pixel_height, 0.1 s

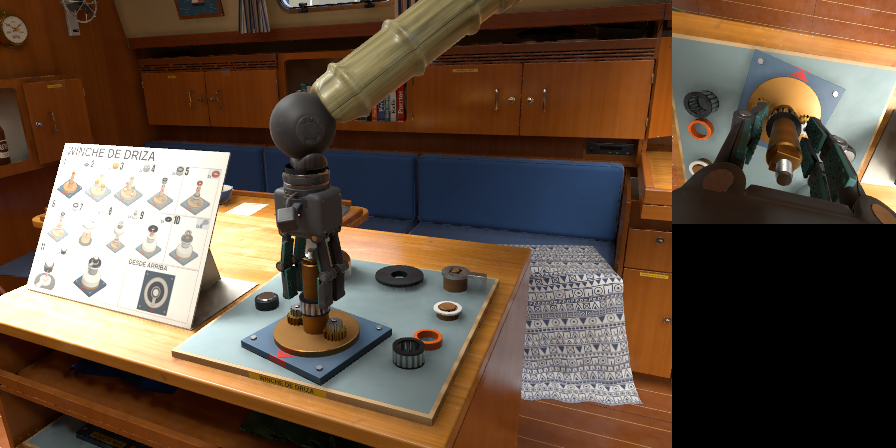R -49 334 716, 0 100 0, -82 0 58, 51. Base. Camera 435, -2 32 95, 100 5 0

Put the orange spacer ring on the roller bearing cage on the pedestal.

R313262139500500500500 B500500500
